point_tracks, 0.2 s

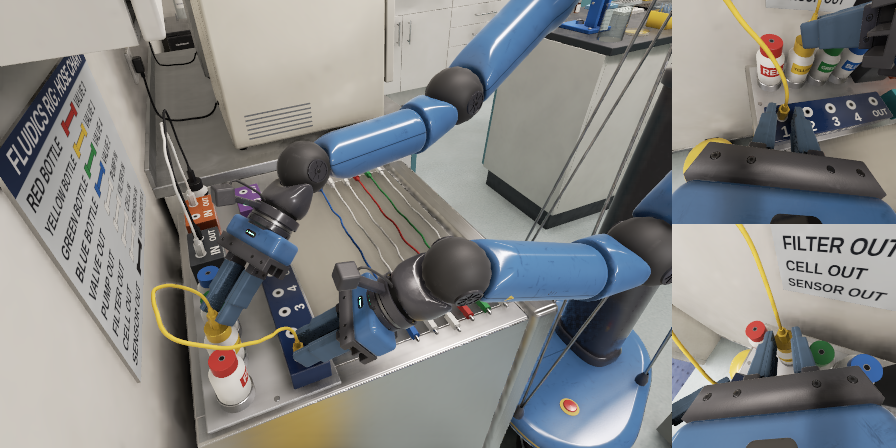R -154 114 527, -49 86 -13, -77 -35 54, 23. L -39 163 532, -78 50 38, -1 -62 79, 23. Base. Camera 517, -7 -79 -62
0: (265.5, 230.6, 0.543)
1: (229.6, 316.5, 0.515)
2: (209.8, 301.3, 0.539)
10: (379.8, 307.3, 0.487)
11: (306.9, 331.2, 0.549)
12: (305.4, 358.9, 0.515)
base: (0.000, 0.000, 0.000)

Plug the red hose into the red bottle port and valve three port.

0: (266.1, 225.4, 0.540)
1: (231.2, 311.9, 0.514)
2: (211.1, 296.7, 0.537)
10: (382.5, 304.3, 0.482)
11: (309.3, 329.1, 0.545)
12: (307.7, 356.7, 0.511)
